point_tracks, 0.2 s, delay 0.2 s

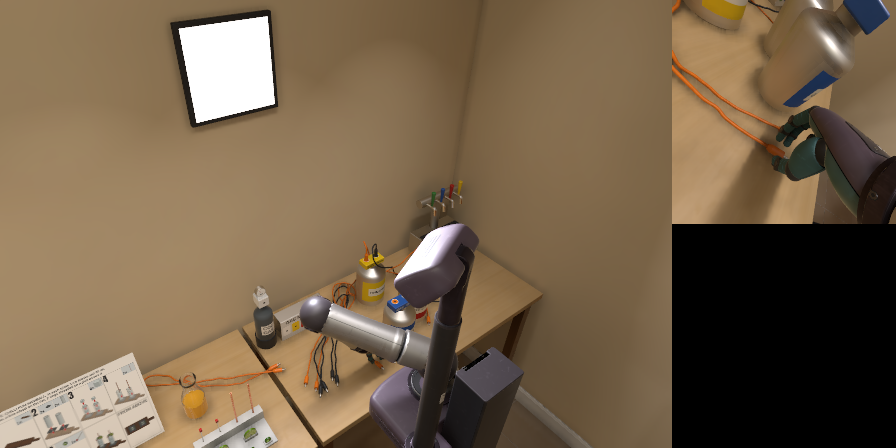R 154 514 1751, 2 82 58, 76 -39 52, 22, tips 15 29 124, 24 65 125, 6 65 125, -10 40 66, -21 39 60. Base. Camera 2266, 0 -81 -58
0: (376.1, 336.0, 1.682)
1: (371.2, 360.0, 1.741)
2: (379.0, 354.2, 1.762)
3: (0.015, 0.029, 0.124)
4: (0.024, 0.065, 0.125)
5: (0.006, 0.065, 0.125)
6: (-0.010, 0.040, 0.066)
7: (-0.021, 0.039, 0.060)
base: (0.000, 0.000, 0.000)

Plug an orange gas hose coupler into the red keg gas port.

0: (378.4, 340.0, 1.697)
1: (373.2, 363.8, 1.755)
2: (380.9, 358.1, 1.777)
4: (0.023, 0.066, 0.125)
6: (-0.010, 0.040, 0.065)
